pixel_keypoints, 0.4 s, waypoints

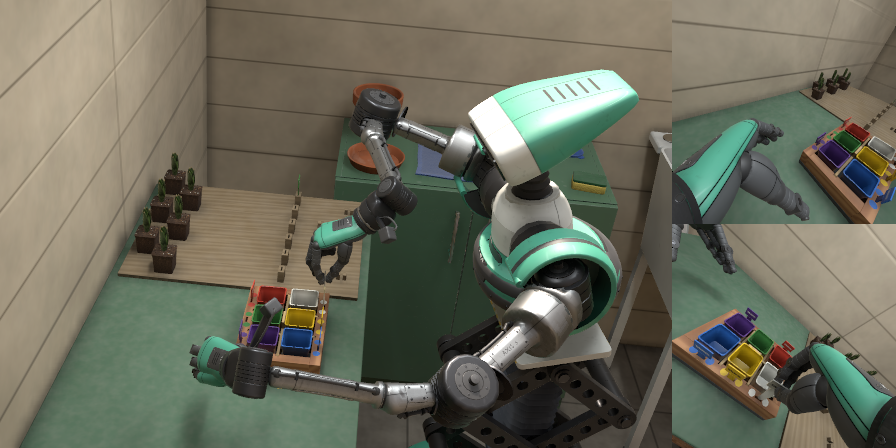R -22 103 1696, -17 83 52, -99 -14 -10, 0, tips 14 40 124, 23 52 125, 6 52 125, -10 43 56, -22 42 51. L -168 232 1474, 23 29 93, 91 27 -31, 96, tips 15 12 123, 21 -106 124, 4 -106 125, -13 -107 122, -28 -104 102. Base. Camera 1964, 7 -85 -52

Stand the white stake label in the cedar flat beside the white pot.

R498503501t500510497i499495498m500494497r500500500l500500501 L377684500 B500500500
